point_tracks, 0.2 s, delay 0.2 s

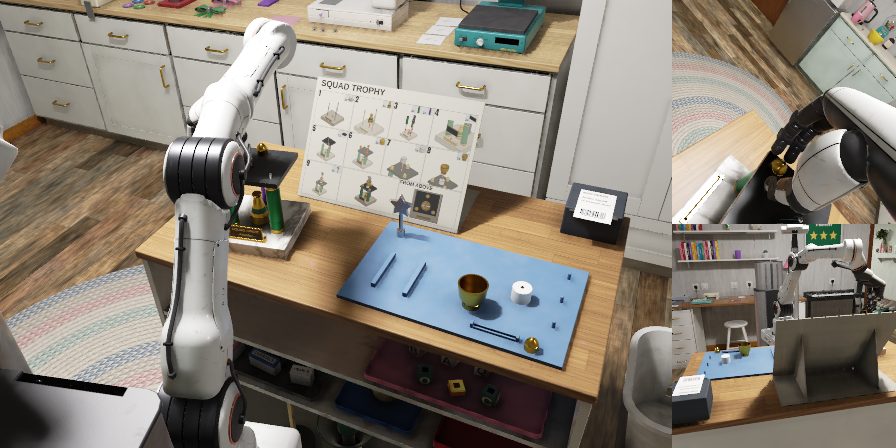R -248 -133 1330, 5 80 59, -99 -2 11, 30, tips 22 41 177, 34 93 178, 9 92 178, -14 57 93, -30 55 85. Base. Camera 1650, -5 -80 -59
0: (211.7, 112.0, 1.258)
1: (232.4, 162.2, 1.327)
2: (210.0, 162.0, 1.333)
3: (0.022, 0.041, 0.177)
4: (0.034, 0.093, 0.178)
5: (0.009, 0.092, 0.178)
6: (-0.014, 0.057, 0.093)
7: (-0.030, 0.055, 0.085)
base: (0.000, 0.000, 0.000)

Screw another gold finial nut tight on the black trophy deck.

0: (211.9, 113.6, 1.261)
1: (229.0, 163.7, 1.330)
2: (214.0, 163.6, 1.334)
3: (0.022, 0.050, 0.177)
4: (0.034, 0.084, 0.178)
5: (0.009, 0.086, 0.178)
